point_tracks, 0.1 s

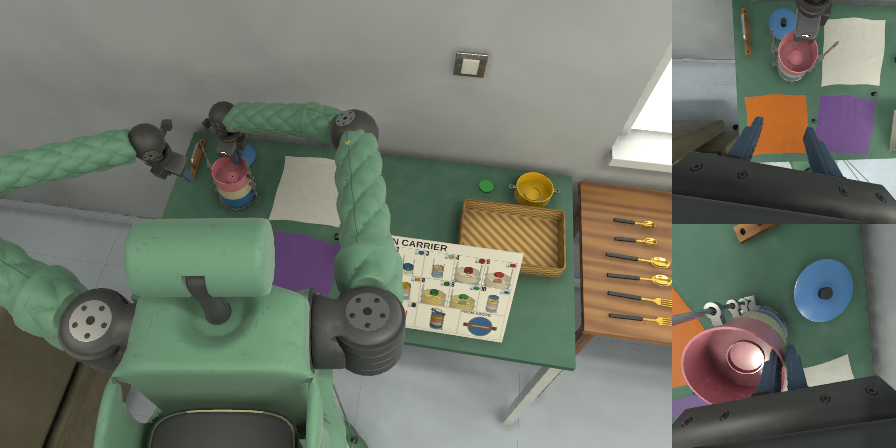R -318 -209 1942, 5 51 86, 29 -83 48, 9. L -428 -136 1644, 14 30 94, 92 32 -24, 56. Base. Camera 1672, -5 -51 -86
0: (228.9, 134.6, 1.839)
1: (234.7, 161.8, 1.935)
2: (238.0, 154.9, 1.949)
10: (160.2, 155.6, 1.531)
11: (190.4, 177.5, 1.635)
12: (166.5, 169.2, 1.653)
base: (0.000, 0.000, 0.000)

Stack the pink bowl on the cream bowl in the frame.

0: (229.0, 134.5, 1.839)
1: (233.7, 163.9, 1.931)
2: (239.0, 152.7, 1.953)
10: (160.2, 155.6, 1.531)
11: (190.3, 177.5, 1.635)
12: (166.5, 169.2, 1.653)
